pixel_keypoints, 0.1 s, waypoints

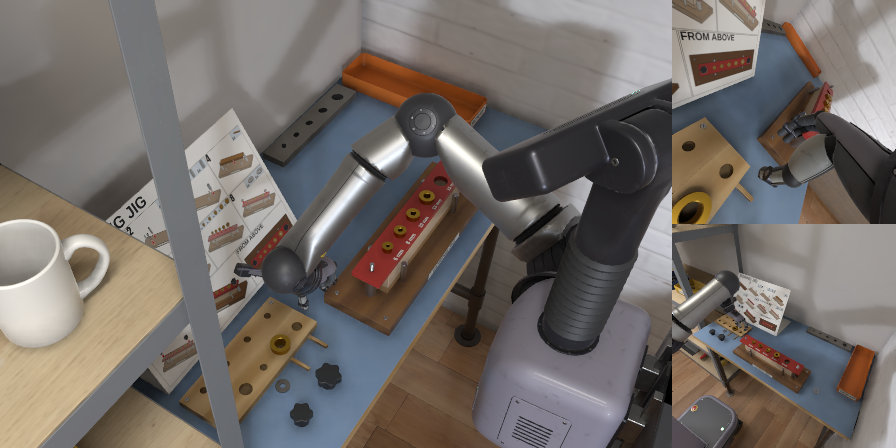R -38 119 1274, 0 67 74, 49 -65 58, 47, tips 13 10 105, 20 69 105, 6 69 105, -8 34 55. Base. Camera 1113, 0 -67 -74

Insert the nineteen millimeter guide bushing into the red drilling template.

R439603489435687489451646489t500500500i500500500m500500500r500500499 B500501500
